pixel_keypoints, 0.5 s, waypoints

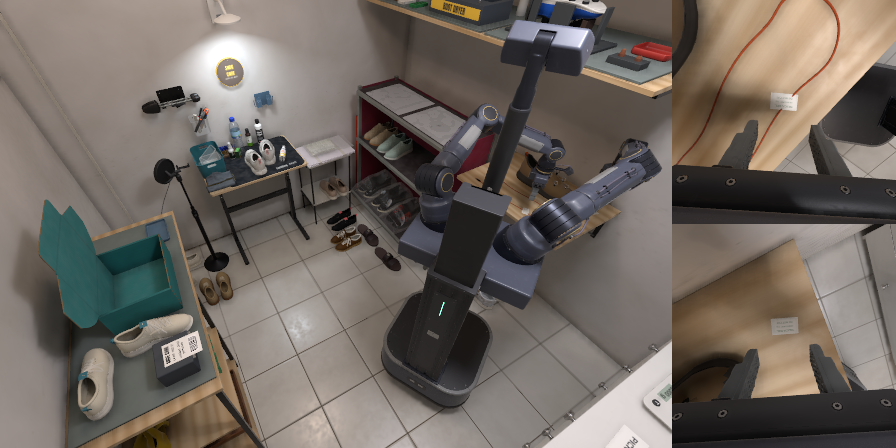R 1173 -136 1479, 4 71 70, 14 69 -71, 54. L 872 -135 1497, 4 71 70, -49 63 -61, 54. Base. Camera 1094, -4 -71 -70

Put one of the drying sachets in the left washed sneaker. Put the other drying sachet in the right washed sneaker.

R769446546749469542760484544 L698446544687485543689469541 B500500500
